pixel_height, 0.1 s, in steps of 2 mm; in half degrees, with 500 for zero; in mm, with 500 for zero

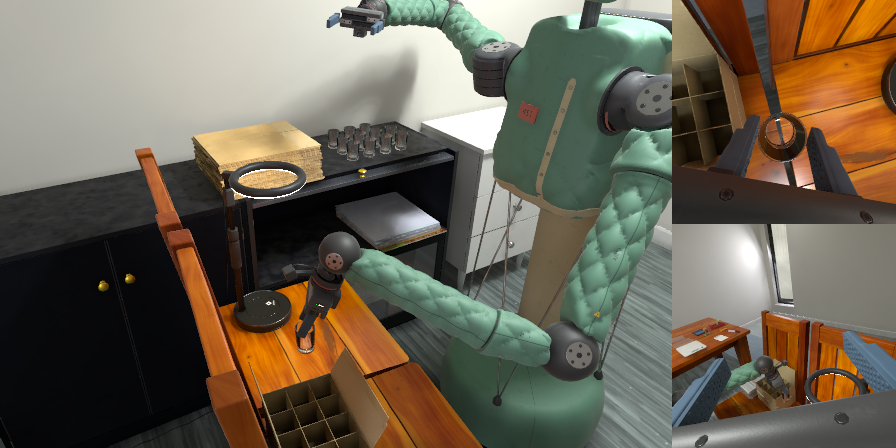R 40 199 1414, -32 7 -94, -94 -10 31, 110. L -75 760 889, -39 92 1, 3 1 100, 47. Camera 1454, 0 49 87, 100 0 0

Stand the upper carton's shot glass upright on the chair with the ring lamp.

R350026627500500500500 L306315337501509500497
